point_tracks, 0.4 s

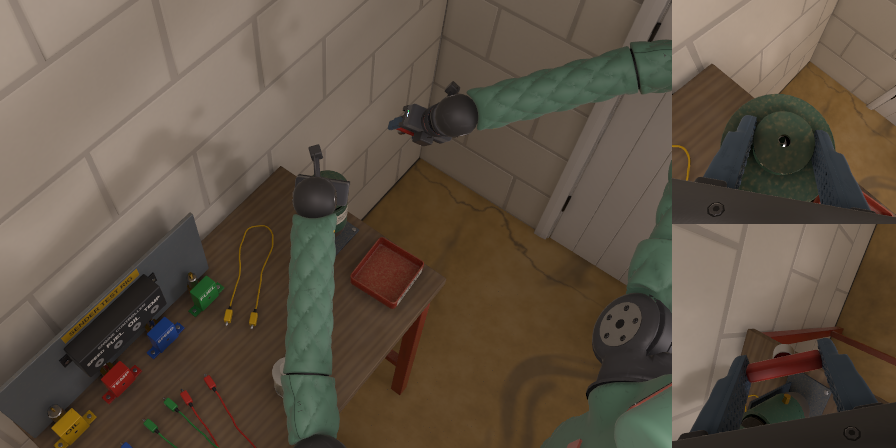R 157 -214 1655, -42 2 91, 87 30 39, 55. L -19 -92 1622, 11 -21 97, 99 15 -8, 46. Camera 1584, 1 -52 -85
0: (432.3, 121.2, 1.546)
1: (390.0, 123.3, 1.641)
2: (417.4, 134.8, 1.670)
10: (319.7, 190.8, 1.505)
11: (341.1, 184.1, 1.619)
12: (312.1, 179.9, 1.624)

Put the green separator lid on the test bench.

0: (432.2, 121.3, 1.545)
1: (391.7, 124.1, 1.641)
2: (415.5, 134.1, 1.667)
10: (306.5, 210.3, 1.431)
11: (325.7, 200.4, 1.546)
12: (299.8, 197.8, 1.549)
